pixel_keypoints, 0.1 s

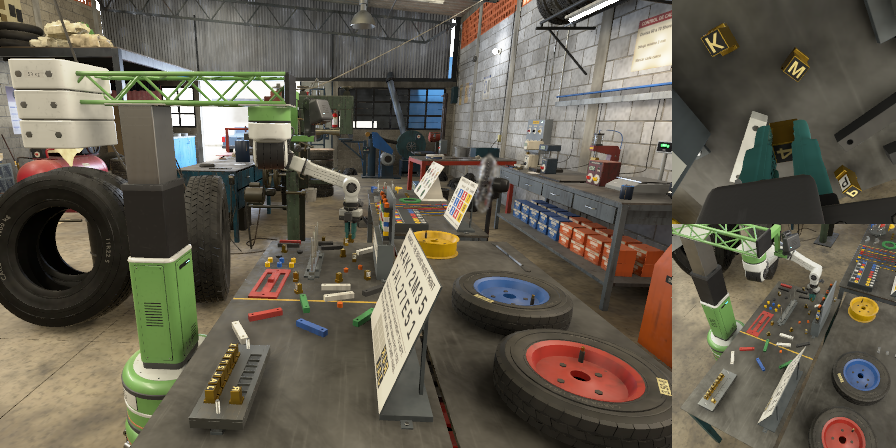R 65 52 1789, -1 97 25, -94 -9 34, 17. Base. Camera 588, 1 -97 -25

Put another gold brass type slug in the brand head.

R511481467512521468509520467 B500500500
